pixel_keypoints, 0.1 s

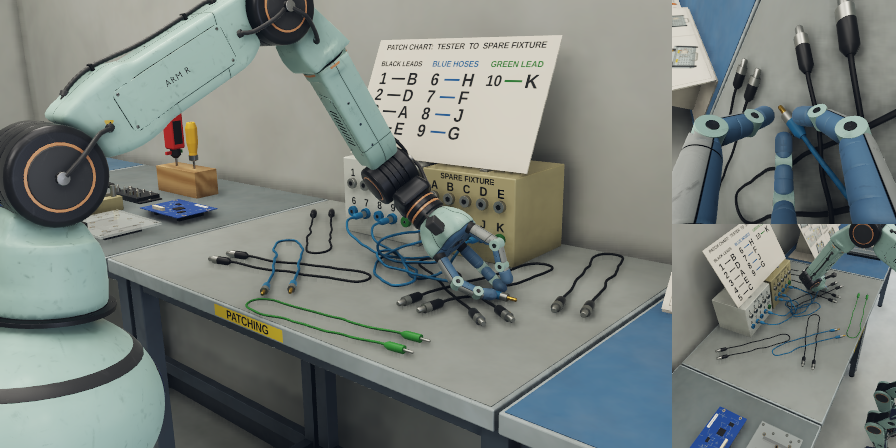R 250 94 1116, 64 70 -33, -44 68 59, 21, tips 0 -19 146, 16 9 146, -16 9 146. Base. Camera 415, -4 -96 -26

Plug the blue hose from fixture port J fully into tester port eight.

R606515501667582500650609503t500500500i501501500m499500500 B500500500
